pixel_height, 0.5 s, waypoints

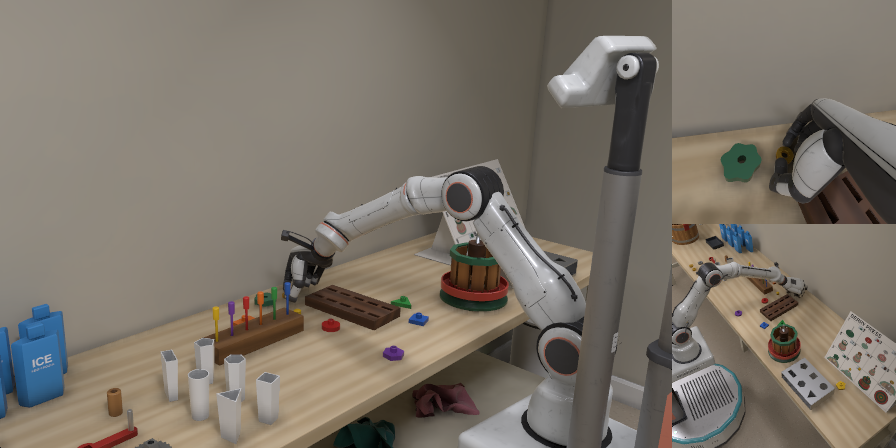R -121 731 1729, -35 94 0, -15 -5 99, 13, tips 24 40 154, 25 88 157, 9 62 103, -14 57 91, -30 56 83. Base. Camera 734, 1 29 96, 100 -2 0

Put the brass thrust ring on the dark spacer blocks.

R286289020500500500487t501504499i501495498m500501492r500500494l500502493
